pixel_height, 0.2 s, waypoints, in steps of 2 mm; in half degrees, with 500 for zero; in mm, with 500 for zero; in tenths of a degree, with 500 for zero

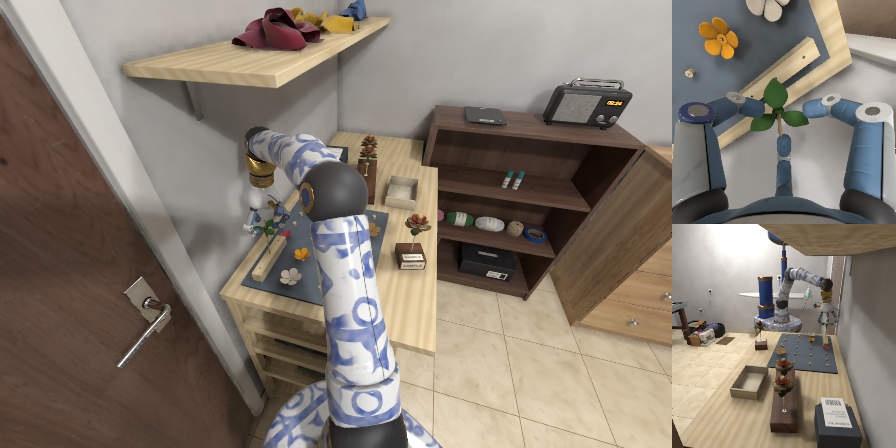R -209 510 588, -15 99 -3, -98 -15 -14, 46, tips 0 -31 133, 26 15 132, -27 16 132. Base. Camera 1504, 0 65 76, 100 0 0

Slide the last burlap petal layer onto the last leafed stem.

R262226498500500500499t500500501i500500500m501500500 B500500500
